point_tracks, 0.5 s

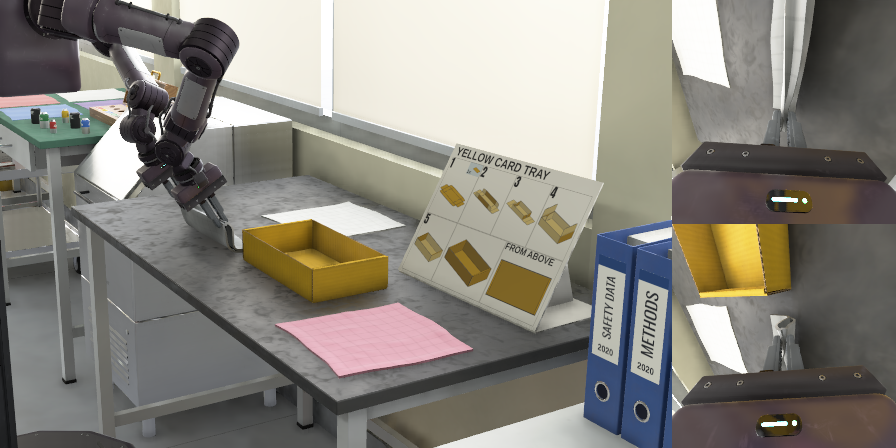R -260 -9 2347, 43 76 49, -75 60 -28, 7. L -370 -61 2527, 43 76 49, -74 60 -29, 9. Base. Camera 1523, 0 -96 -28
0: (192.3, 177.1, 2.289)
1: (223.6, 215.4, 2.351)
2: (214.3, 222.5, 2.344)
10: (156.1, 158.2, 2.469)
11: (176.9, 201.1, 2.523)
12: (186.2, 194.0, 2.532)
base: (0.000, 0.000, 0.000)

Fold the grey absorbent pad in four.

0: (168.4, 201.5, 2.274)
1: (206.1, 233.2, 2.339)
2: (198.6, 241.0, 2.335)
10: (133.3, 180.7, 2.453)
11: (161.4, 218.7, 2.514)
12: (169.7, 210.2, 2.519)
